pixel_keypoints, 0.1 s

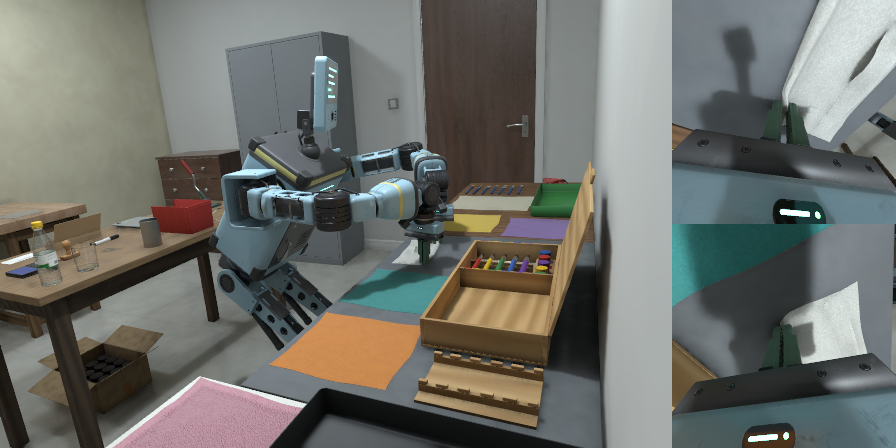R 270 109 1411, 5 96 26, -77 -13 63, 2. L 350 55 1590, 7 96 26, -97 1 23, 8. Base. Camera 495, -9 -96 -25

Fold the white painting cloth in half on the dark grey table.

R586495500592553498582550502 L599473500597523500603523501
